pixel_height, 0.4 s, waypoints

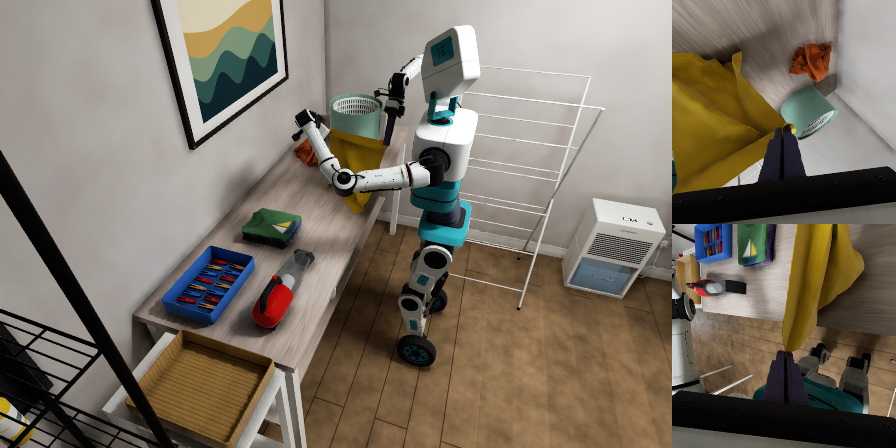R 212 793 1547, -20 85 -50, 34 53 77, 2. L -45 783 1628, 29 58 76, -71 -41 58, 2. Base. Camera 1111, 0 62 78, 100 0 0

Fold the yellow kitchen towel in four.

R389142299501499499498 L328132309500498500498 B500500500
